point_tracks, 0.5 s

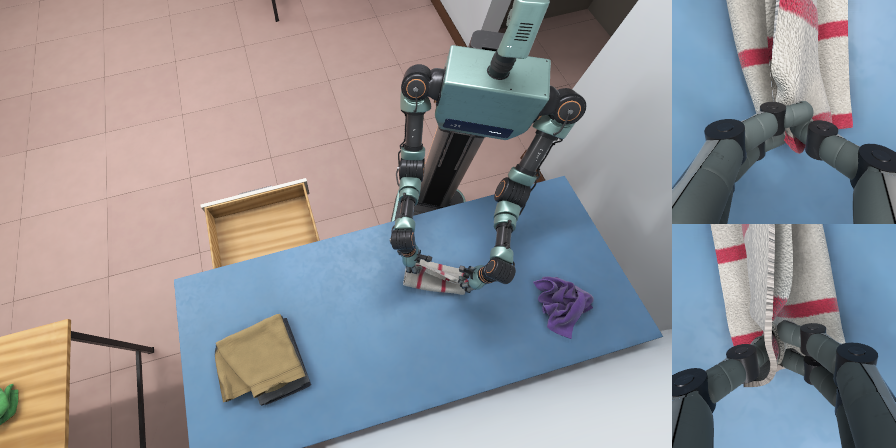R 317 168 1461, 37 49 79, -36 86 -36, 2, tips 0 -16 144, 12 3 147, -12 4 146. L 489 223 1430, -20 30 93, 40 -85 35, 0, tips 0 12 143, 12 12 140, -12 -3 146. Base. Camera 2301, -4 -40 -91
0: (409.0, 252.7, 1.366)
1: (416.1, 263.2, 1.465)
2: (414.6, 268.1, 1.457)
3: (0.000, -0.016, 0.144)
4: (0.012, 0.003, 0.147)
5: (-0.012, 0.004, 0.146)
10: (479.3, 275.6, 1.318)
11: (462.4, 278.4, 1.433)
12: (460.9, 283.1, 1.426)
13: (0.000, 0.012, 0.143)
14: (0.012, 0.012, 0.140)
15: (-0.012, -0.003, 0.146)
base: (0.000, 0.000, 0.000)

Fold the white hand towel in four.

0: (409.3, 251.8, 1.365)
1: (416.4, 262.6, 1.464)
2: (414.9, 267.2, 1.457)
3: (0.000, 0.010, 0.131)
4: (0.012, -0.020, 0.133)
5: (-0.012, -0.016, 0.135)
10: (479.6, 274.7, 1.317)
11: (462.7, 277.6, 1.433)
12: (461.2, 282.4, 1.425)
13: (0.000, -0.009, 0.132)
14: (0.012, 0.019, 0.134)
15: (-0.012, 0.018, 0.134)
base: (-0.001, 0.000, 0.000)
